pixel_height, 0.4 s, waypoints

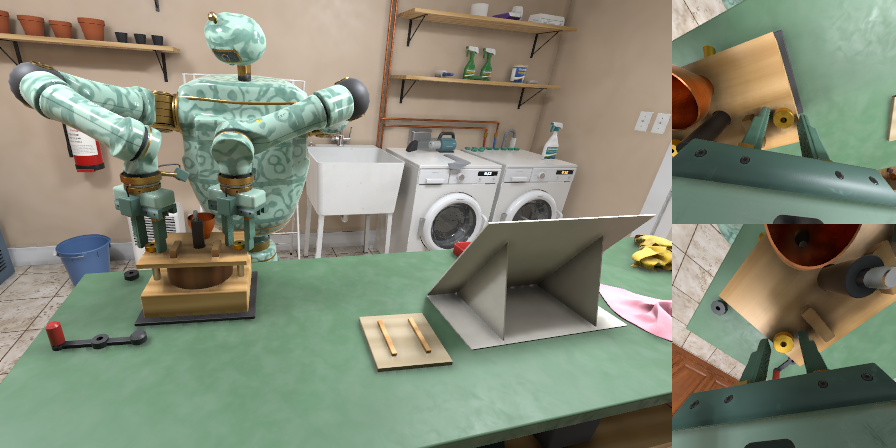R -364 340 647, -1 100 0, 94 1 -35, 40. L -191 340 678, 0 100 0, 94 0 -35, 40. Base. Camera 493, 2 39 92, 100 -6 0

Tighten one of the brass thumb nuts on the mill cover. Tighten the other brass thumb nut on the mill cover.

R151243153500468500460 L238241153500469500460 B500499500
